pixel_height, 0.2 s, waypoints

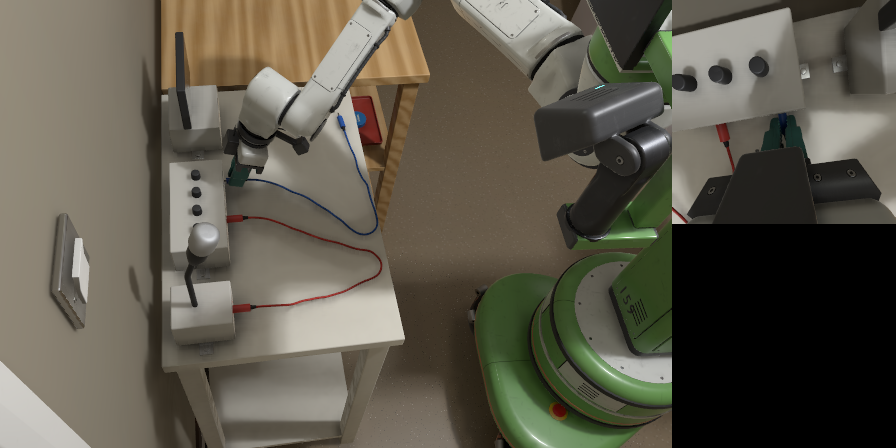R -123 975 737, -31 95 -5, -14 0 99, 10. Base. Camera 1024, 6 84 55, 100 -7 0

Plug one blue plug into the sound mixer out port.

R230176049500501502490 B500500500
